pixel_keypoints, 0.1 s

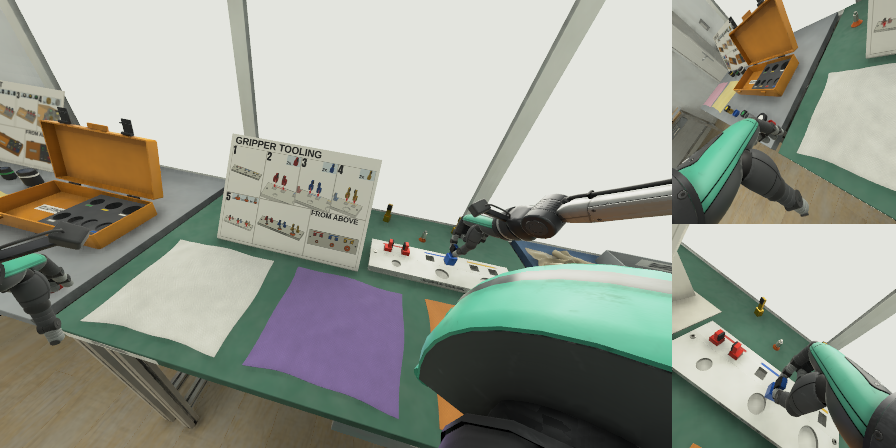R 309 64 579, -22 75 62, 9 -62 78, 3, tips 15 33 124, 16 59 125, 7 45 63, -10 42 56, -22 41 51. L -445 133 358, -11 81 58, 64 50 -58, 96, tips 15 12 123, 21 -106 124, 4 -106 125, -13 -107 122, -28 -104 102. Base. Head -40 29. Camera 1275, 11 -81 -58

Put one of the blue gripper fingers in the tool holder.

R650480517621535524619529513t502516494i503484494m500500500r500500500l501499501 L167539498220665499226585499 B500500500
